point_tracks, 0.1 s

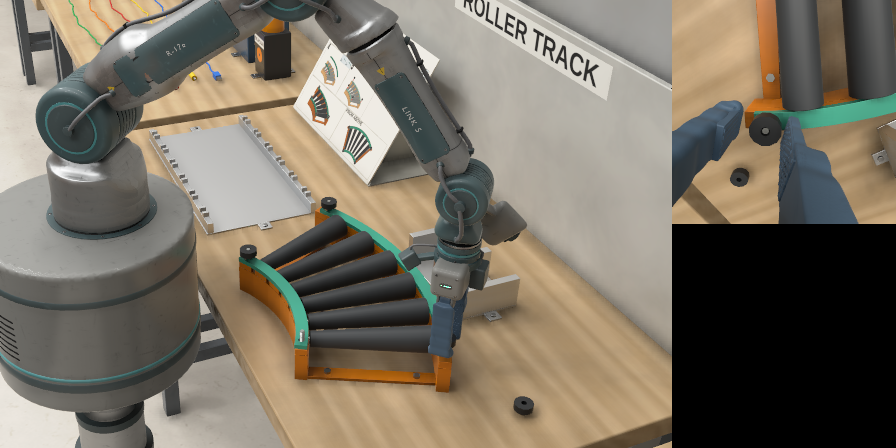R 174 166 1461, -2 85 52, 37 -48 80, 41. Base. Camera 1838, 3 -85 -52
0: (455.7, 266.3, 1.398)
1: (443.1, 342.4, 1.436)
2: (453.8, 319.8, 1.485)
base: (0.000, 0.000, 0.000)

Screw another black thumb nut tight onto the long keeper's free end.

0: (449.4, 265.8, 1.398)
1: (447.3, 342.8, 1.436)
2: (437.7, 318.5, 1.487)
